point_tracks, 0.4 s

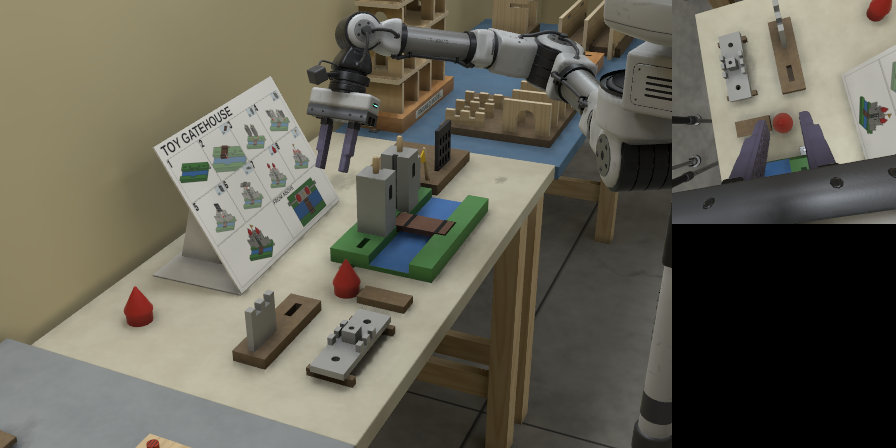R -6 -102 1528, -19 98 1, -89 -18 42, 32. Base. Camera 839, -4 -89 -45
0: (345.4, 92.5, 1.527)
1: (345.6, 164.8, 1.517)
2: (318.0, 160.0, 1.539)
base: (0.000, 0.000, 0.000)

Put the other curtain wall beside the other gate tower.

0: (338.5, 102.0, 1.514)
1: (338.6, 175.0, 1.505)
2: (310.9, 170.1, 1.526)
base: (0.000, -0.001, 0.000)
